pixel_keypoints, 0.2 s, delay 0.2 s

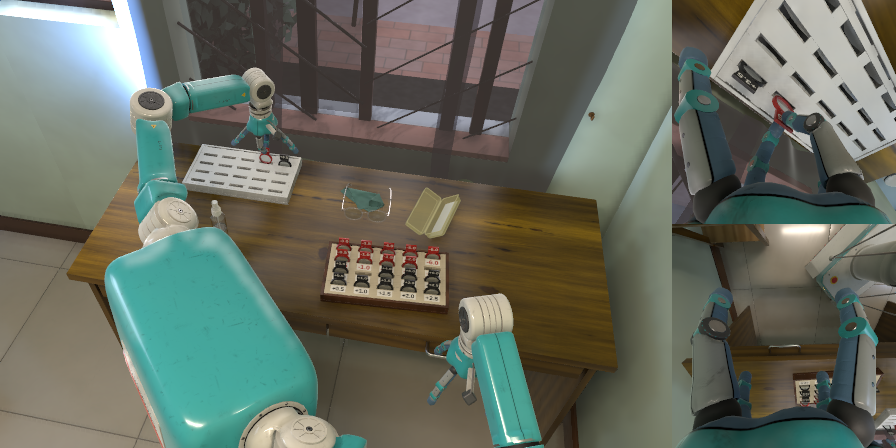R 236 289 1104, 0 67 75, -53 -63 56, 126, tips 0 -73 123, 72 0 123, 0 72 123, -72 0 123. L -202 -213 1687, -1 67 74, -20 73 -66, 0, tips 0 6 123, 90 0 113, 0 -7 123, -89 0 115. Base. Camera 1197, 0 -67 -75

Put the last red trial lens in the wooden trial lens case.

R637682500i500500500 L429316468t500492496i491500507m500511494r504500503 B500500500
